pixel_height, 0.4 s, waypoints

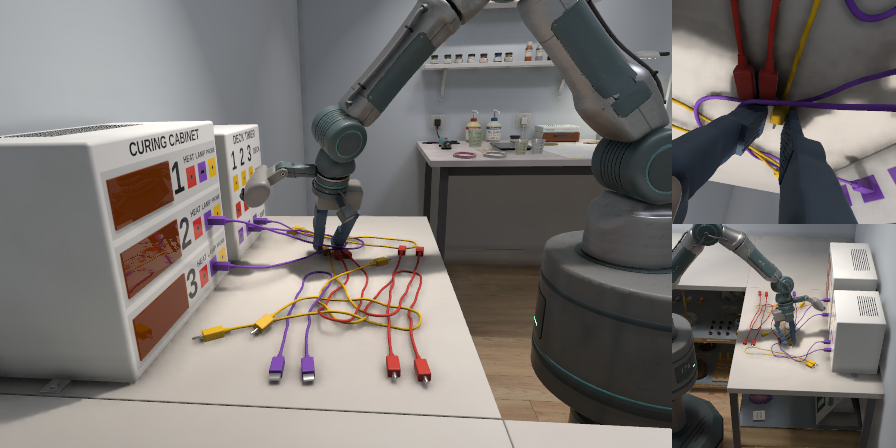R -36 295 814, -16 92 35, -98 -10 -18, 19. Base. Camera 314, -1 30 96, 100 3 0

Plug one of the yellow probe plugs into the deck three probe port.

R322246018 B500500500
